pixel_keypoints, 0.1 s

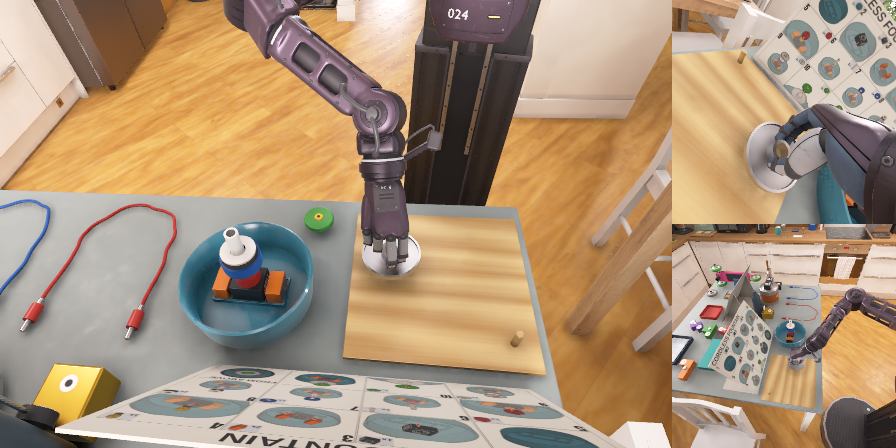R 86 38 640, 6 64 76, 3 76 -65, 22, tips 13 21 104, 20 55 105, 5 57 105, -8 34 51, -18 33 46. Base. Camera 1433, -6 -64 -76

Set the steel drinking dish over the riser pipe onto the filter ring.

R533423451529507446530528459t502522492i498490497m499488495r500500498l500500498 B500500500
